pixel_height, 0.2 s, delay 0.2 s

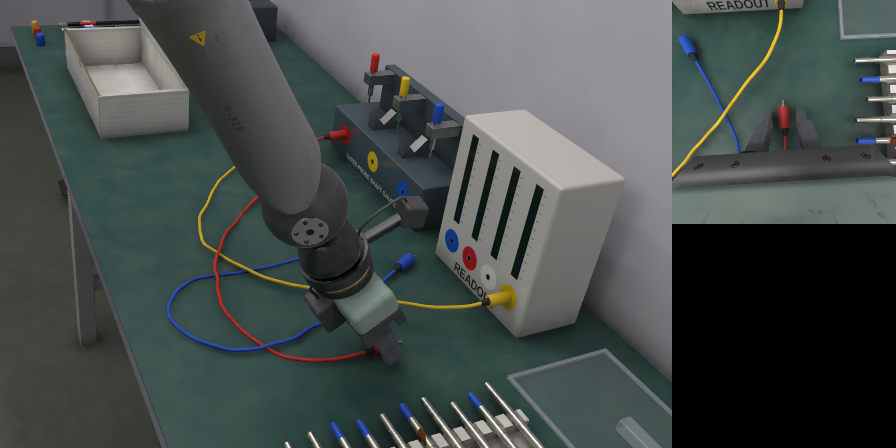R 112 547 652, 44 86 24, 48 0 -88, 31. Camera 565, 6 53 85, 99 -12 0

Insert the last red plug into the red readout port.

R381341017500500500500
